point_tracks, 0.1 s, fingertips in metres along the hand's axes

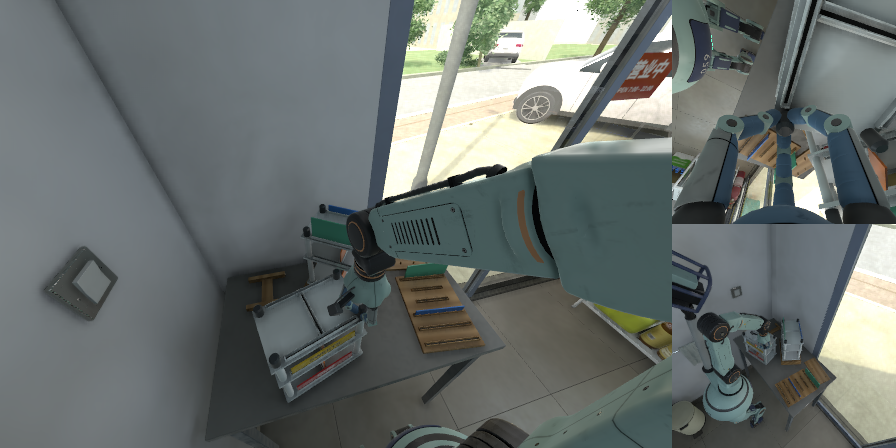R 61 200 519, -1 76 65, -24 -63 74, 12, tips 0 -12 145, 13 6 144, -14 8 144. Base. Camera 747, 0 -76 -65
0: (366.7, 278.2, 0.442)
1: (363.8, 315.9, 0.507)
2: (359.3, 303.1, 0.531)
3 thumb: (0.000, -0.012, 0.145)
4 index: (0.013, 0.006, 0.144)
5 middle: (-0.014, 0.008, 0.144)
base: (0.000, 0.000, 0.000)

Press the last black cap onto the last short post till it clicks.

0: (366.3, 279.8, 0.446)
1: (363.4, 316.6, 0.513)
2: (359.3, 305.1, 0.535)
3 thumb: (0.000, 0.008, 0.133)
4 index: (-0.013, -0.008, 0.126)
5 middle: (0.013, -0.008, 0.125)
